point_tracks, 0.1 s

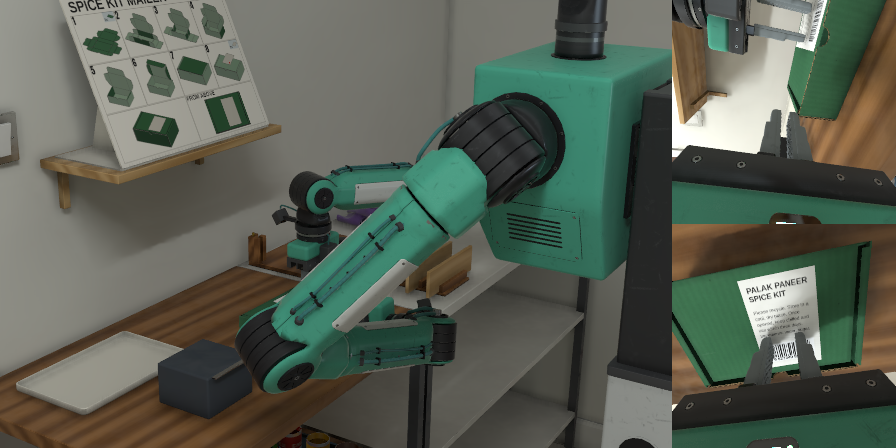R -42 140 1975, 0 95 32, 55 -27 79, 26. L -8 175 1829, -83 -9 55, 8 96 27, 8. Base. Camera 1652, 1 -95 -31
0: (312.5, 236.6, 1.937)
1: (306.1, 299.3, 1.956)
2: (319.7, 291.6, 1.993)
10: (388.6, 330.7, 1.763)
11: (331.2, 328.3, 1.832)
12: (330.0, 313.6, 1.825)
base: (0.000, 0.000, 0.000)

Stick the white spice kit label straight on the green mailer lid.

0: (313.5, 242.7, 1.939)
1: (307.4, 305.4, 1.958)
2: (320.9, 297.5, 1.995)
10: (388.6, 330.8, 1.763)
11: (331.2, 328.7, 1.833)
12: (330.0, 313.5, 1.825)
